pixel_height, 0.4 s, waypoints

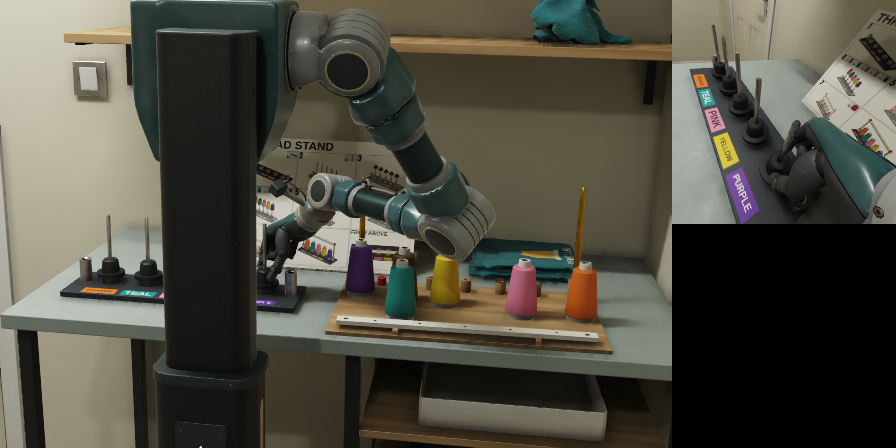R -127 547 1674, -33 92 -18, -48 0 88, 18, tips 15 23 124, 15 66 125, 7 45 63, -10 43 56, -22 42 51. Base. Camera 602, 1 26 97, 100 -2 0

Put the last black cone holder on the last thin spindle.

R266268059500500500504t500496500i500503500m500500500r500500501l501500500 B500500500
